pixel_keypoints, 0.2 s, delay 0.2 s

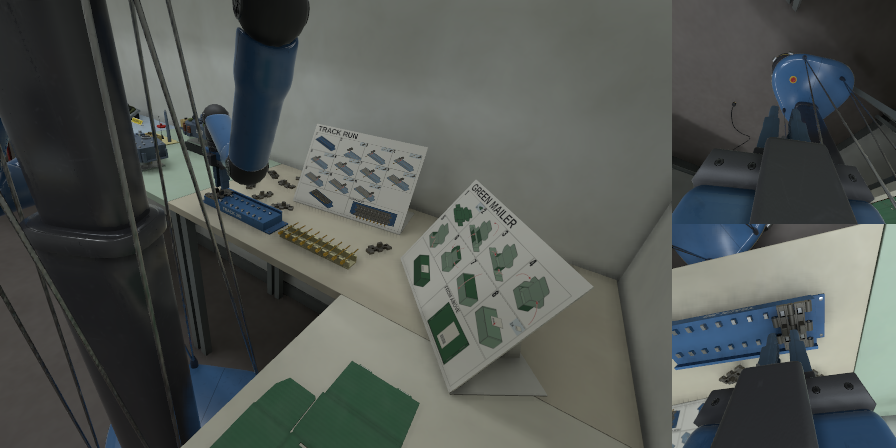R -387 -136 1116, -9 86 50, -82 -34 45, 18. L -570 -17 857, -9 87 49, 99 12 -3, 17. Base. Camera 547, 9 -87 -49

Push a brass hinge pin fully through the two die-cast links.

R389391449400445461392440462 L271425499290490500276488500 B500500500
